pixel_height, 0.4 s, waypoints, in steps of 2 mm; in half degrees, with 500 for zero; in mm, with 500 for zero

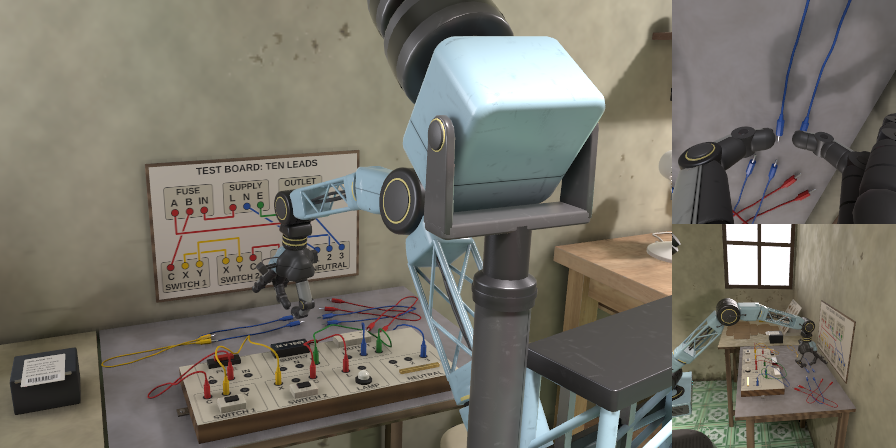R -114 655 1522, -7 99 10, -57 -12 81, 20, tips 0 -23 158, 30 125 157, 0 20 160, -30 116 164. Camera 1519, 0 27 96, 100 0 0

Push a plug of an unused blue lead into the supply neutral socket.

R290312429500500500501t500501500i500500500m500500500r500506495
